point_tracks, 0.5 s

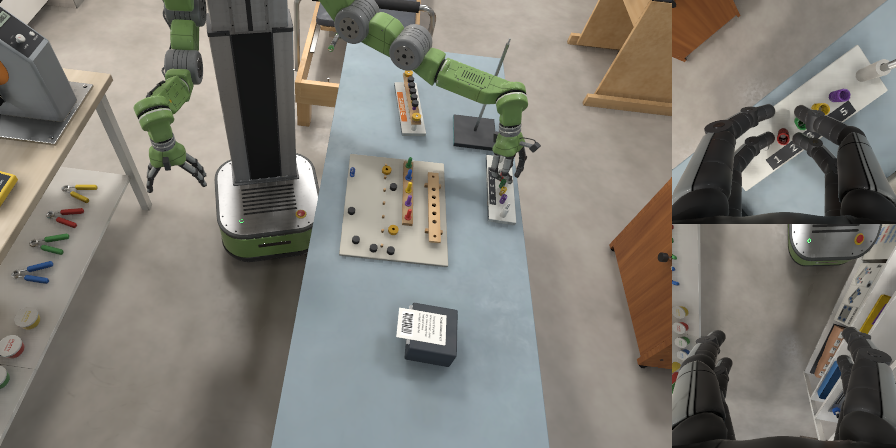R -453 -122 1386, -5 58 82, 98 -12 14, 126, tips 18 -74 147, 18 74 147, -18 74 147, -18 -74 147. L 521 -149 1473, 19 75 63, -72 54 -42, 20, tips 18 19 146, 18 -18 146, -18 -19 146, -18 19 146. Base. Camera 1143, 5 -58 -82
0: (165.9, 150.6, 1.288)
1: (149.2, 182.9, 1.375)
2: (202.0, 177.2, 1.396)
3: (0.018, -0.074, 0.147)
4: (0.018, 0.074, 0.147)
5: (-0.018, 0.074, 0.147)
6: (-0.018, -0.074, 0.147)
10: (508.5, 139.7, 1.397)
11: (503.4, 177.2, 1.464)
12: (511.0, 170.5, 1.481)
13: (0.018, 0.019, 0.146)
14: (0.018, -0.018, 0.146)
15: (-0.018, -0.019, 0.146)
16: (-0.018, 0.019, 0.146)
base: (0.000, 0.000, 0.000)

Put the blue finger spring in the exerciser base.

0: (165.8, 150.6, 1.288)
1: (149.2, 183.0, 1.375)
2: (202.0, 177.2, 1.396)
10: (512.3, 132.1, 1.372)
11: (506.5, 170.8, 1.438)
12: (515.0, 163.5, 1.457)
13: (0.018, 0.020, 0.146)
14: (0.018, -0.020, 0.147)
15: (-0.018, -0.020, 0.146)
16: (-0.018, 0.020, 0.146)
